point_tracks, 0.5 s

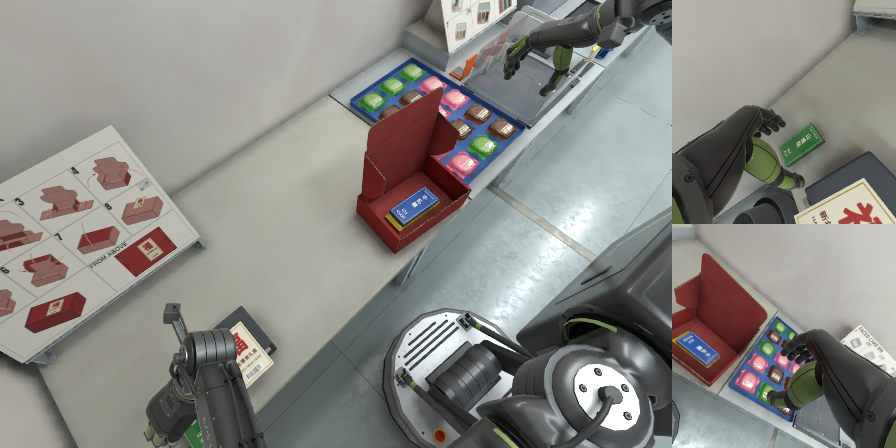R 382 -286 689, 0 49 87, -73 -60 33, 60, tips 15 9 124, 21 84 125, 4 85 125, -12 85 122, -28 87 109. L -269 328 631, 1 49 87, 77 -55 31, 83, tips 15 3 124, 21 -95 125, 4 -95 125, -13 -96 122, -27 -93 108. Base. Camera 1597, 0 -48 -87
0: (560.7, 19.6, 0.585)
1: (545.2, 89.1, 0.676)
2: (508.4, 70.7, 0.703)
3: (0.015, 0.009, 0.124)
4: (0.021, 0.084, 0.125)
5: (0.004, 0.085, 0.125)
6: (-0.012, 0.085, 0.122)
7: (-0.028, 0.087, 0.109)
10: (157.9, 399.3, 0.526)
11: (212.6, 382.8, 0.646)
12: (161.4, 423.1, 0.615)
13: (0.015, 0.003, 0.124)
14: (0.021, -0.095, 0.125)
15: (0.004, -0.095, 0.125)
16: (-0.013, -0.096, 0.122)
17: (-0.027, -0.093, 0.108)
base: (0.000, 0.000, 0.000)

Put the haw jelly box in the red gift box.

0: (560.8, 19.6, 0.584)
1: (545.3, 89.2, 0.676)
2: (508.4, 70.7, 0.703)
5: (0.004, 0.084, 0.126)
7: (-0.027, 0.087, 0.109)
10: (141.6, 416.9, 0.519)
11: (198.6, 394.1, 0.641)
12: (148.4, 438.8, 0.608)
14: (0.021, -0.096, 0.125)
15: (0.004, -0.096, 0.125)
17: (-0.028, -0.097, 0.106)
